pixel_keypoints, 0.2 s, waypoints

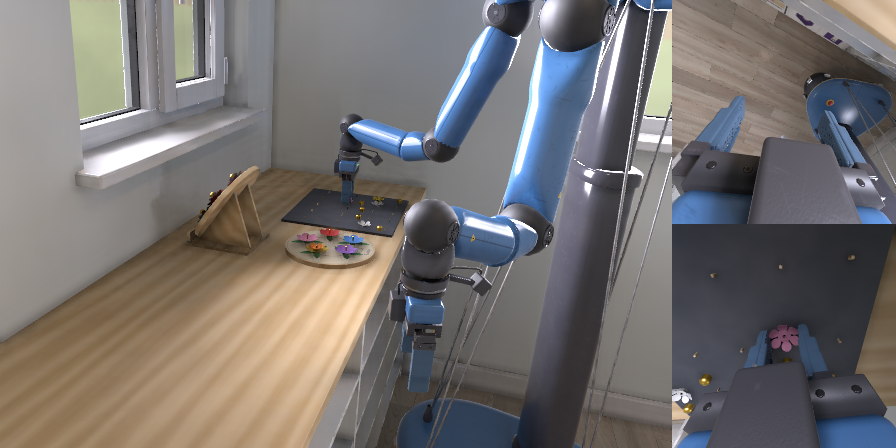R 35 -84 1901, -6 94 35, 18 -33 93, 35. L 119 211 925, -6 94 35, 0 -35 94, 94. Base. Camera 603, 6 -94 -35

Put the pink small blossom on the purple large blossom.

R513400498509458500512453495 L585600500 B500500500
